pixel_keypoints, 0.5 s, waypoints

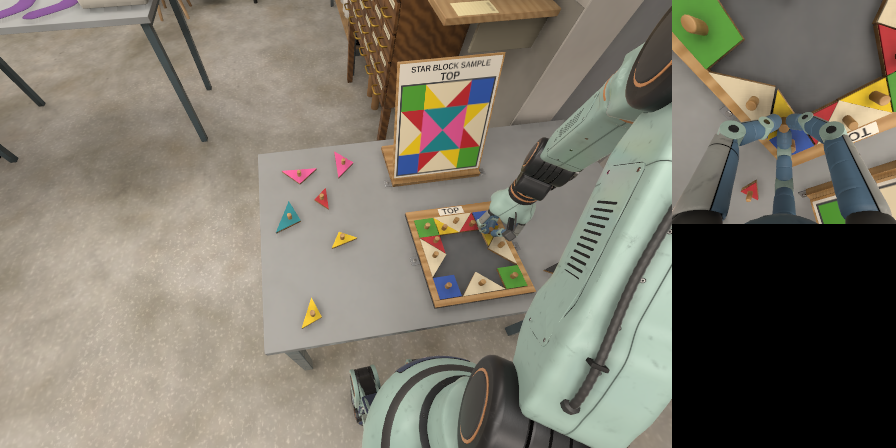R 401 12 777, 0 51 86, -60 -69 41, 7, tips 0 -12 146, 10 6 146, -9 6 146. Base. Head -8 60. Camera 722, 0 -50 -87

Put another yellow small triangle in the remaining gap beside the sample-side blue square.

R676469514655512514649504510t500510494i487493491m513492491 B500500500
